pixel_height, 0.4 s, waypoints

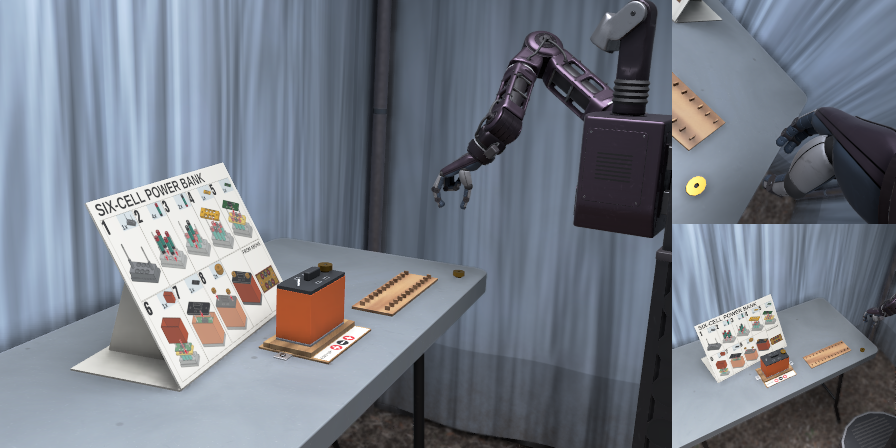R 270 350 1690, 0 100 0, -93 0 36, 35, tips 12 16 105, 20 64 105, 5 64 106, -8 34 55, -18 33 50. Base. Camera 505, 1 23 97, 100 -3 0

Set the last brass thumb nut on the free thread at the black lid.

R455208146500454500501t500500500i500500501m500500500r500500500l500500499 B500500500
